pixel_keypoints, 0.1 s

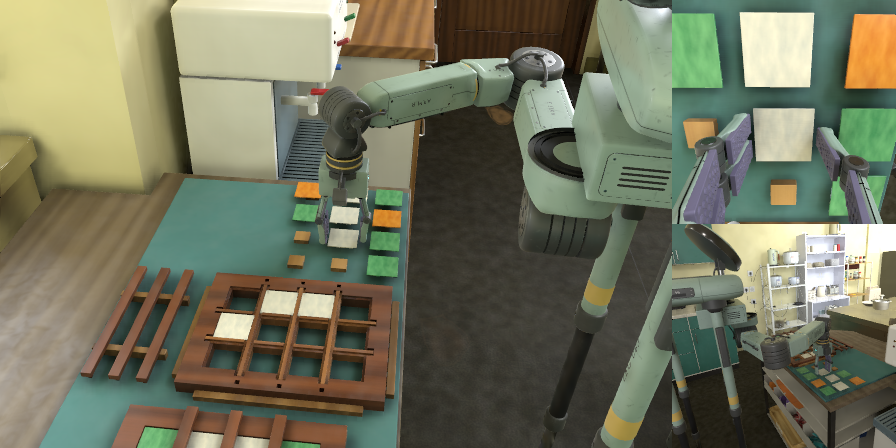R 14 13 1247, 0 80 60, 99 7 -9, 60. Base. Camera 1557, 0 -80 -60

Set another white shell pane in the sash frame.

R507430501485508501528512501 B500500500
